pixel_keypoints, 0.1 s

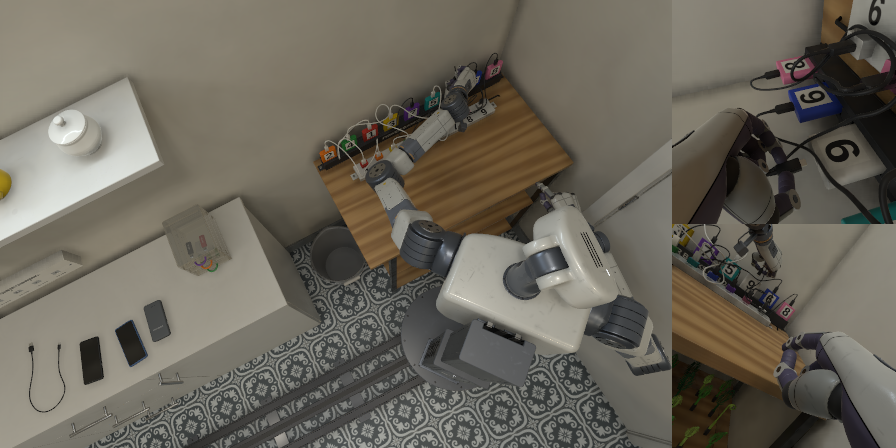R 697 -78 1420, -7 -25 97, -30 -92 -26, 0, tips 33 78 94, 28 110 122, 6 40 64, -10 37 59, -22 37 54. L 415 -517 1502, -30 -56 77, -87 49 2, 2, tips 18 -34 106, 19 -58 108, 7 -45 64, -10 -43 57, -21 -41 52. Base. Camera 2256, -13 -31 -94

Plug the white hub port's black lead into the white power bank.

Rt500500500i500500500m500499500r500500500l500500500 L634297501614282500618279501t500497499i501504498m500500501r500500499l500499499 B500500500
